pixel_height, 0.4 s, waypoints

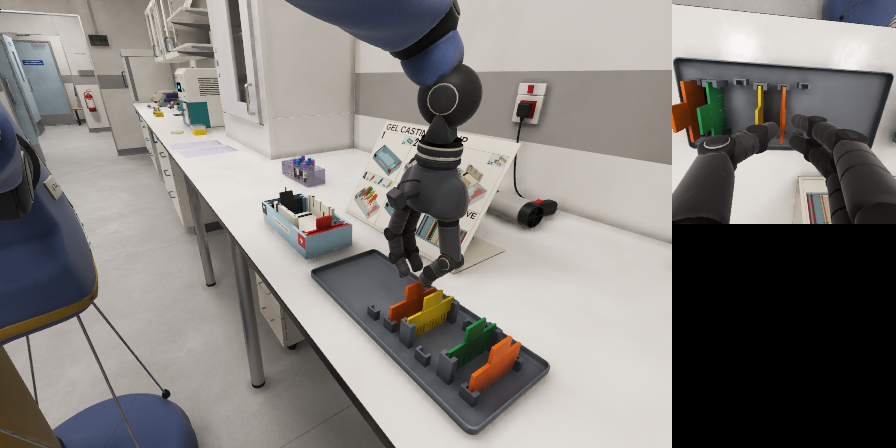R 134 290 450, -3 100 5, -53 -6 84, 13, tips 0 -18 177, 15 17 178, -15 17 178. Base. Camera 397, 0 42 91, 100 1 0

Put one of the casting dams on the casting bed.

R416275093500500500495t500504499i500497499m500497499 B500500500
